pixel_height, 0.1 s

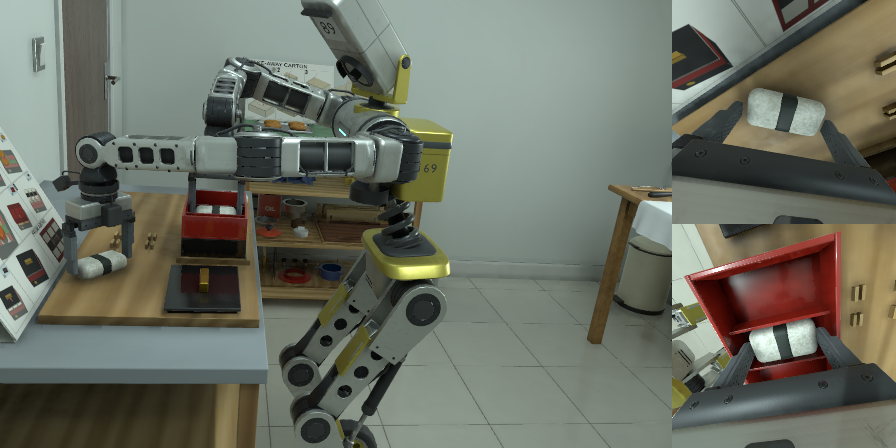R -216 433 1325, 0 100 3, -99 0 -15, 87. L -396 490 1132, 0 100 0, 56 0 83, 110. Base. Camera 537, 3 32 95, 100 -10 0

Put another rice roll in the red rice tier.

R215209102500500500499 L100259045499500501476 B500500500
